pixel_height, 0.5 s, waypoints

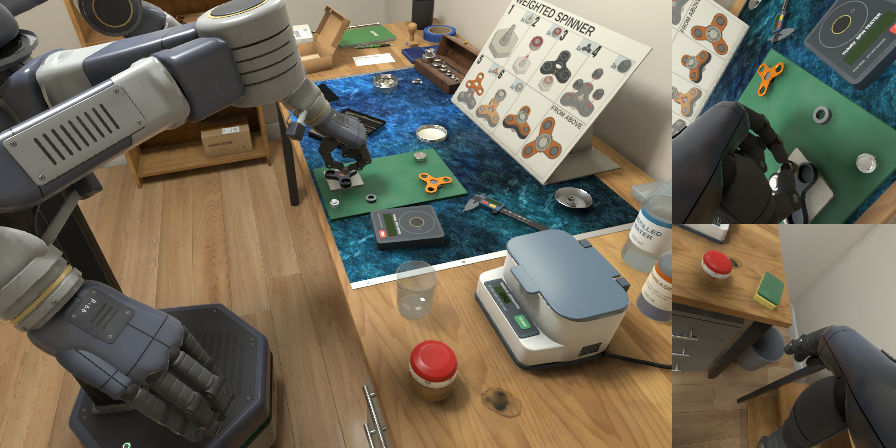R -184 407 246, 0 100 0, 97 0 -26, 96, tips 15 -12 123, 21 106 124, 4 106 125, -13 107 122, -28 104 102. L -5 542 811, -3 99 17, -100 -4 1, 1, tips 18 -34 106, 19 -57 108, 6 -44 64, -10 -42 58, -22 -42 52. Base. Camera 594, -3 65 76, 100 5 0

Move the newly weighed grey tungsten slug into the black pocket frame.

R167385187 L345173040500500500499t501496498i501504498m500500500r500500500l501501501 B500500500
